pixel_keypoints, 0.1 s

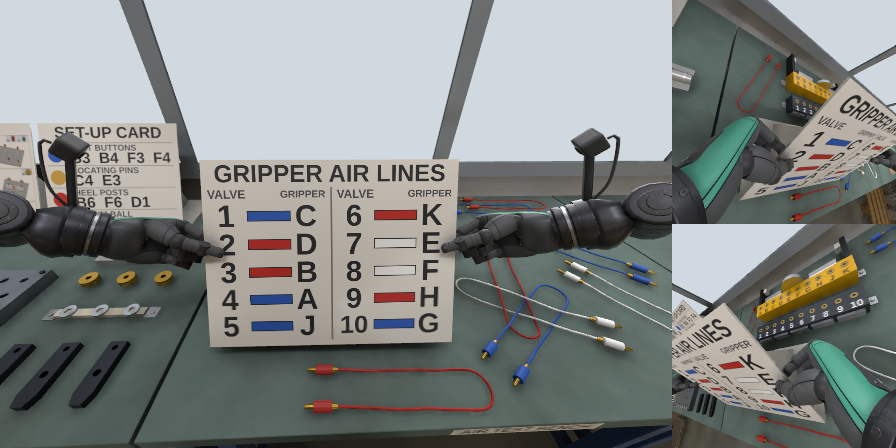R 180 36 386, -92 38 2, -2 -11 99, 0, tips 15 44 123, 16 56 125, 6 45 62, -10 42 56, -22 41 51. L -188 42 382, 93 36 5, 2 9 -100, 0, tips 15 -40 124, 17 -51 125, 6 -45 62, -10 -42 56, -22 -42 51. Base. Camera 426, 1 -81 -58

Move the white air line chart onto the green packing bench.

R685476472617521471610518472t504527486i506474486m500500500r500500500l500500500 L303483471374526464382522479t504471485i506530483m500500500r500500501l500500500 B500500500
